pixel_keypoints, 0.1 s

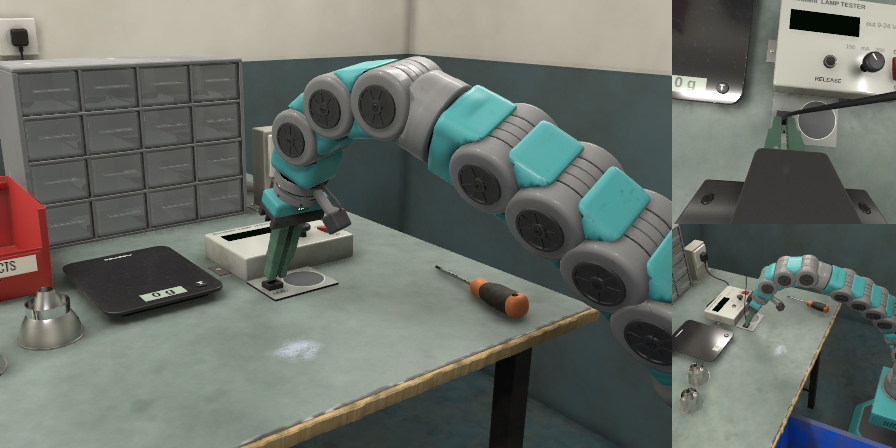R -85 65 995, -25 76 59, 81 -18 56, 7. Camera 1154, 0 -95 -30

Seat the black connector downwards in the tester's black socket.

R457470502434570504446566500
